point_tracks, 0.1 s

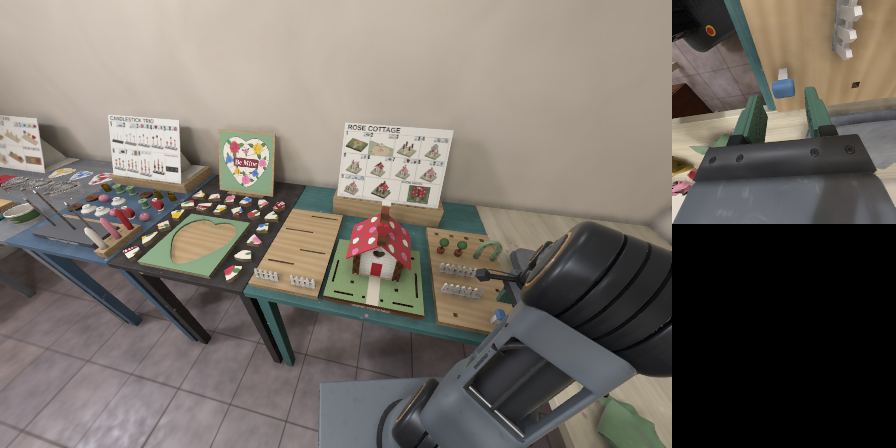R 451 222 583, 0 75 66, 22 -64 73, 48. Base. Camera 630, 0 -75 -66
0: (536.0, 281.5, 0.504)
1: (513.3, 320.9, 0.558)
2: (504.1, 296.6, 0.608)
base: (0.000, 0.000, 0.000)

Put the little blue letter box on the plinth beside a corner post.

0: (532.4, 284.4, 0.512)
1: (510.8, 322.9, 0.566)
2: (502.0, 298.8, 0.616)
